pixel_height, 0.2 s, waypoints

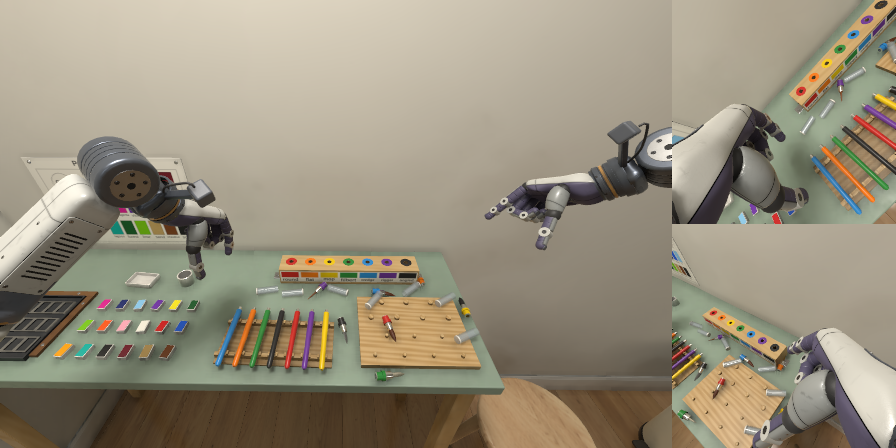R 336 297 445, -56 79 -25, -30 9 95, 72, tips 15 -12 123, 15 106 124, 6 44 74, -10 40 66, -21 39 60. L -226 344 407, 1 99 -12, -28 -11 -95, 43, tips 15 -7 125, 15 -85 126, 6 -43 74, -10 -40 66, -21 -39 60. Base. Camera 558, 0 55 84, 100 0 0

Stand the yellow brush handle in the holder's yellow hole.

R513226261500500500499t500500500i500500500m500500501r500500500l500500500 L231266198492517497483t500488500i500512500m500500501r500500500l500500500 B500500500
